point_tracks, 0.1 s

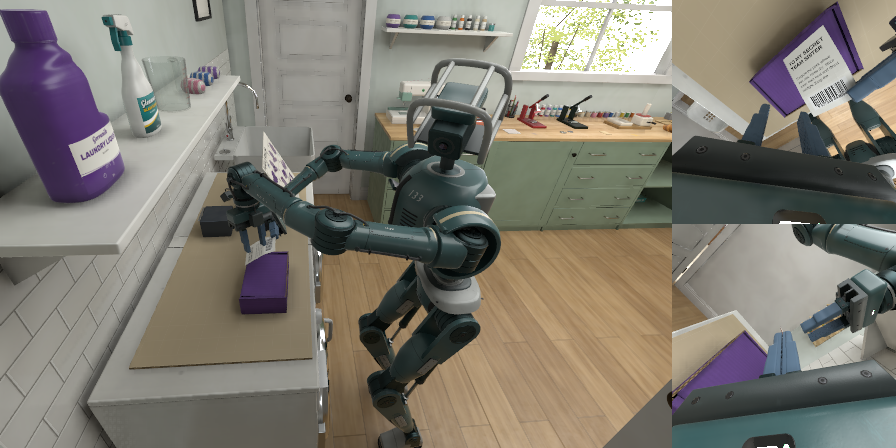R -194 36 1080, 19 48 -85, -37 -77 -52, 0. L -232 58 978, 4 88 48, 73 -35 58, 40. Base. Camera 1671, 4 -83 -55
0: (272.1, 216.7, 1.183)
1: (274.9, 236.8, 1.086)
2: (272.0, 232.0, 1.075)
10: (247.2, 205.6, 0.920)
11: (263.0, 239.4, 0.996)
12: (244.8, 247.5, 0.960)
base: (0.000, 0.000, 0.000)

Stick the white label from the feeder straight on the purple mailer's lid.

0: (272.0, 216.7, 1.182)
1: (274.9, 236.8, 1.085)
2: (272.0, 232.0, 1.075)
10: (246.9, 204.1, 0.931)
11: (262.7, 237.5, 1.006)
12: (244.7, 245.6, 0.971)
